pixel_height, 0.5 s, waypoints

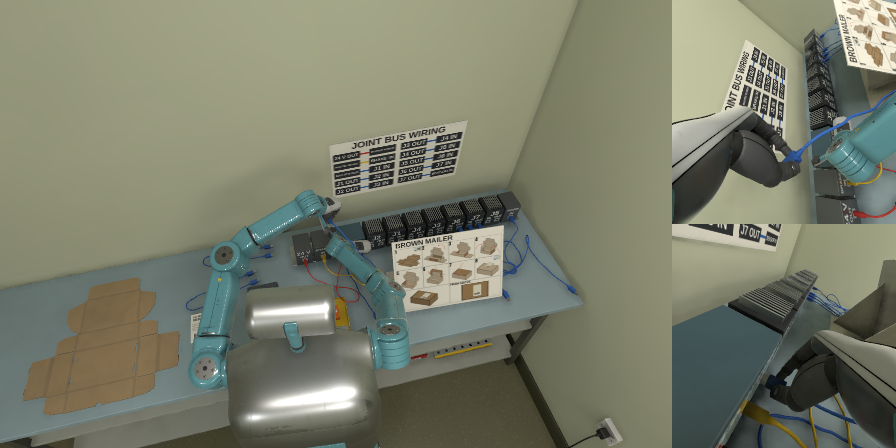R 29 1442 1017, -5 94 32, 98 -1 19, 1, tips 14 36 123, 16 59 125, 7 45 63. L -82 1114 930, -18 97 18, -68 0 -73, 3, tips 16 -35 124, 17 -60 125, 6 -45 62. Base. Camera 1492, -4 78 63, 100 5 0

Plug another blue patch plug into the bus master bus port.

R357248052501499501499t507537480i508461476m500500500 L328218377500500500497t501484494i502516494m500500500 B500500500
